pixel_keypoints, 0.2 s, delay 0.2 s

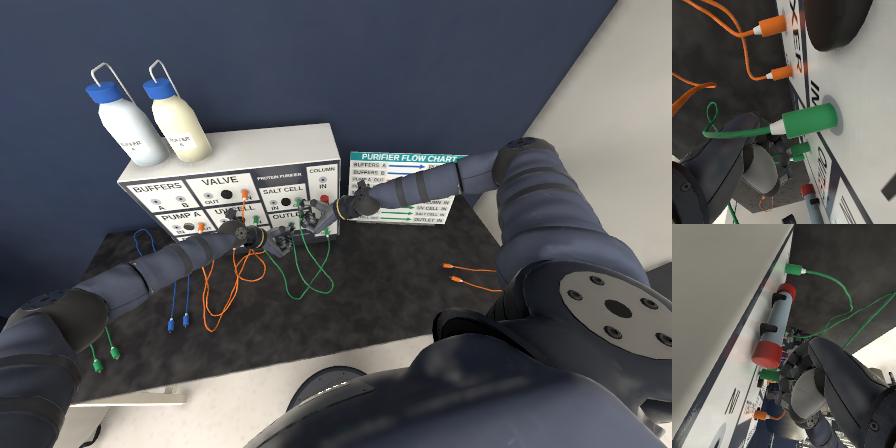R -117 -44 673, -96 -28 10, -14 74 66, 0, tips 16 36 106, 19 52 108, 7 44 65, -10 43 58, -22 41 53. L -138 29 759, 79 -33 53, 15 -72 -68, 0, tips 18 -38 106, 19 -52 108, 6 -45 62, -10 -43 56, -22 -42 51. Base. Head -26 52. Camera 763, 0 -62 -78

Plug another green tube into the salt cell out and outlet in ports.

R498485515461465515461473515t502510495i502491495m500501498r500500498l500501499 L425531501459508501459514501t501492496i502508495m500500500r500500499l501501501 B500500500
